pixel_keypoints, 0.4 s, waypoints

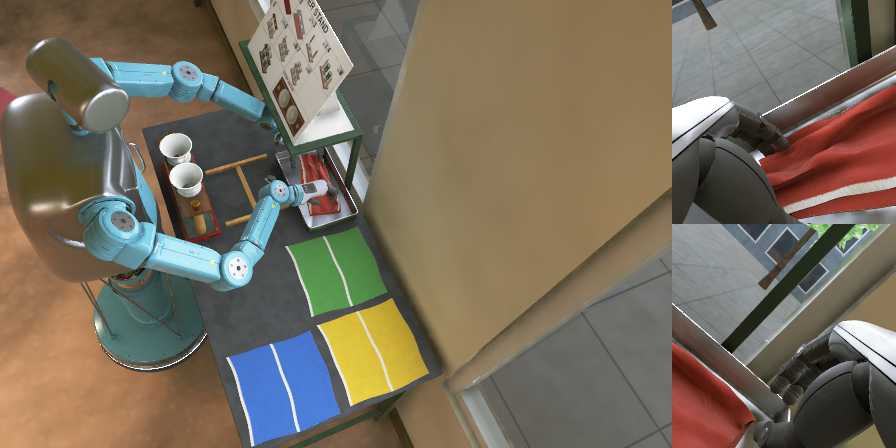R -41 -79 1677, 27 34 90, 88 -46 -8, 28, tips 15 26 124, 21 68 125, 4 68 125. L -103 -220 1829, 5 74 67, -92 30 -26, 84, tips 15 1 124, 21 -95 125, 4 -100 125. Base. Camera 1500, 10 -50 -86

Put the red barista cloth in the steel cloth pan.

R476439500481466500492458501t500500500i500499500m500499500 L467362502457411502481401501t500500500i500499500m499505501 B500499500
